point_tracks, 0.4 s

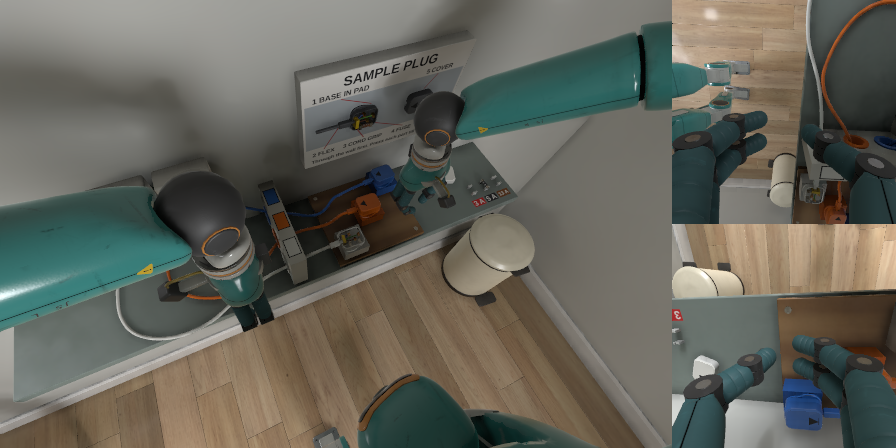R 163 -47 663, 8 42 91, -91 40 -11, 14, tips 0 -16 146, 12 16 147, -12 15 146. L -124 105 482, -4 49 87, -40 -81 43, 30, tips 0 24 146, 12 -23 146, -12 -23 146. Base. Camera 633, 5 -48 -88
0: (425.3, 165.9, 0.554)
1: (422.6, 196.6, 0.664)
2: (407.8, 203.2, 0.661)
3: (0.000, -0.016, 0.146)
4: (0.012, 0.016, 0.147)
5: (-0.012, 0.015, 0.146)
10: (232.3, 263.4, 0.377)
11: (246.4, 279.1, 0.492)
12: (256.3, 309.8, 0.471)
13: (0.000, 0.024, 0.146)
14: (0.012, -0.023, 0.146)
15: (-0.012, -0.023, 0.146)
base: (0.000, 0.000, 0.000)

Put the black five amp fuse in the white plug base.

0: (474.0, 149.5, 0.594)
1: (460.1, 182.9, 0.704)
2: (446.5, 188.4, 0.698)
3: (0.000, -0.015, 0.146)
4: (0.012, 0.015, 0.147)
5: (-0.012, 0.015, 0.147)
10: (232.4, 263.5, 0.378)
11: (246.4, 279.2, 0.493)
12: (256.3, 309.9, 0.472)
14: (0.012, -0.023, 0.147)
15: (-0.012, -0.023, 0.147)
